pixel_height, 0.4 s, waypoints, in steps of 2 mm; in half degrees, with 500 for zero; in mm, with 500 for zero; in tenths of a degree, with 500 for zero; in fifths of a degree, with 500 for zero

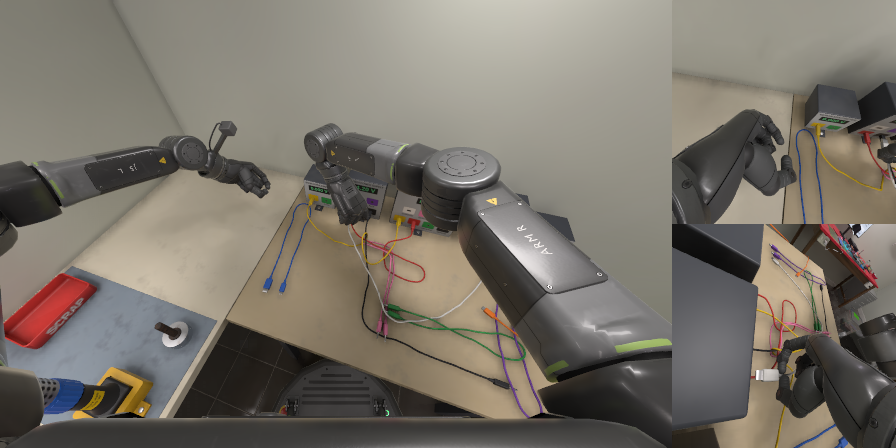R 36 518 418, -11 99 4, 70 11 -71, 0, tips 16 38 107, 25 50 108, 7 45 63, -10 43 56, -22 42 51. L -185 472 477, 64 74 -23, 6 -34 -94, 9, tips 18 -30 107, 18 -64 108, 7 -44 75, -10 -40 66, -21 -39 59. Base. Head 0 50. Camera 1383, 0 79 61, 100 0 0

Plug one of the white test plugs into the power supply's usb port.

R350213431501501500501t503509495i496493495m500500500r500499500l501500500 L268192456500500500501t500500500i500500501m500500500r500500500l501499499 B500500500
